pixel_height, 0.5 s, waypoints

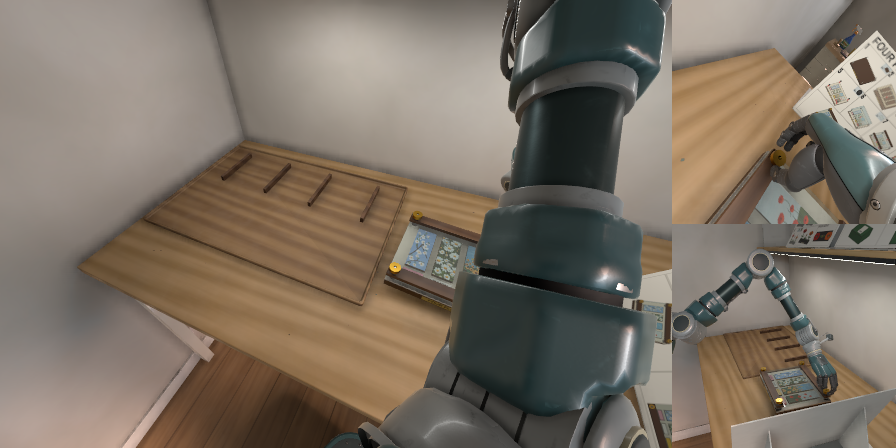R 459 486 387, 1 100 0, 98 0 -21, 30, tips 15 24 124, 23 70 126, 6 70 125, -10 40 66, -21 39 60. Base. Head -38 46. Camera 557, 0 72 69, 100 0 0

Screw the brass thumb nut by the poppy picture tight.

R533247071499427500501t501501500i500500500m500500500r500500500l499500500 B500500500
